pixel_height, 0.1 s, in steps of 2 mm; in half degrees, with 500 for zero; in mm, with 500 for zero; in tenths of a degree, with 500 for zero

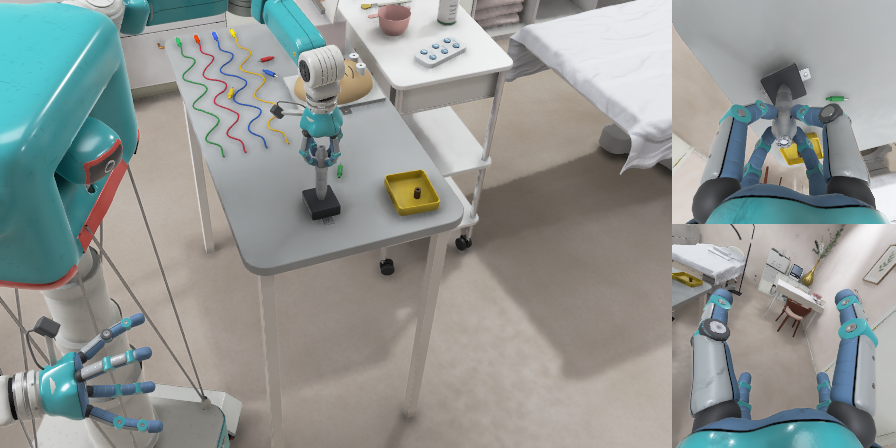R -231 818 547, 95 7 31, 27 32 -91, 126, tips 0 -73 123, 72 0 123, 0 72 123, -72 0 123. L -9 968 1172, 1 100 0, -65 1 76, 25, tips 0 19 122, 19 0 122, 0 -19 123, -20 0 123. Base. Camera 1961, 2 70 71, 100 -2 0

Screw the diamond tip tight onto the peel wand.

R144371572 L320155497500500500515t500508500i508500501m500491500r491500500 B500500500
